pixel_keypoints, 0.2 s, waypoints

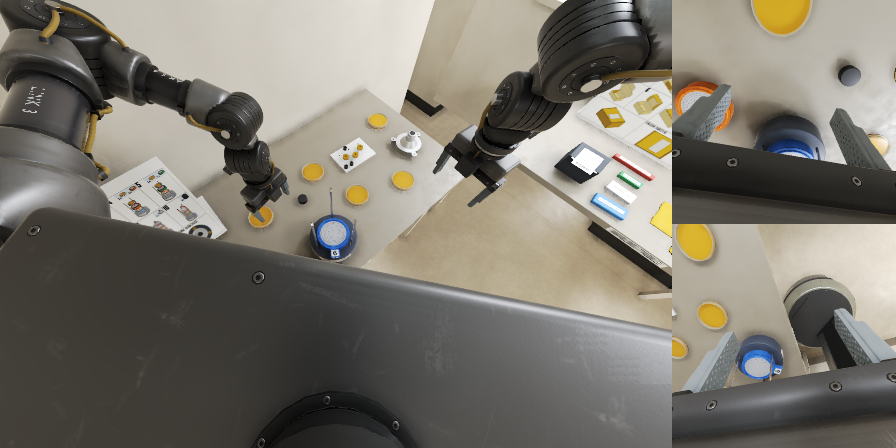R 272 -90 510, 0 40 92, 58 75 -32, 98. L -186 -59 666, 0 40 92, 57 -75 33, 102. Base. Camera 750, 0 -40 -92

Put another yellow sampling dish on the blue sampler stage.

R651384500 L415442570441453556414494563 B500500500
